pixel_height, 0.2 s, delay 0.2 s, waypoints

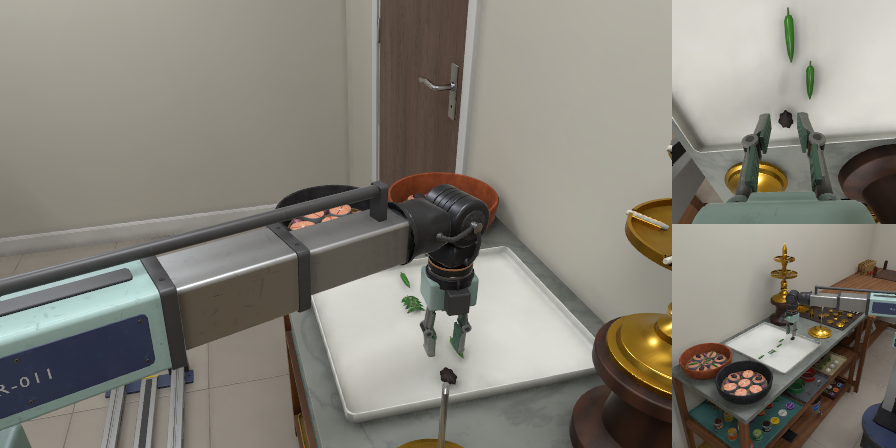R 151 587 667, 0 100 1, 99 0 16, 34. Base. Camera 647, -2 48 88, 100 3 0

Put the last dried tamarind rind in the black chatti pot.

R449353057499494501500 B500500500
